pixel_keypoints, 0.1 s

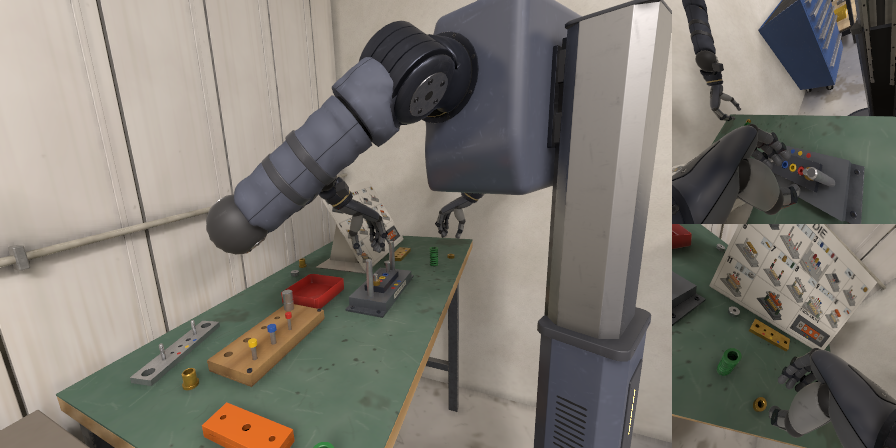R 399 34 1104, 8 97 21, -77 -8 63, 33, tips 15 24 124, 21 72 125, 4 72 125, -12 75 122, -27 77 109. L 84 63 822, 8 97 21, -95 13 -27, 35, tips 15 -22 125, 21 -72 125, 4 -72 126, -13 -72 121, -28 -75 109. Base. Camera 1206, -8 -97 -21

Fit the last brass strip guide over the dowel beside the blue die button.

R613477507623529504605526509t499495501i500502500m500501500r500501500l500500500 L525457498518529493536523503t500500500i500500500m500500500r500500500l500500500 B500500500
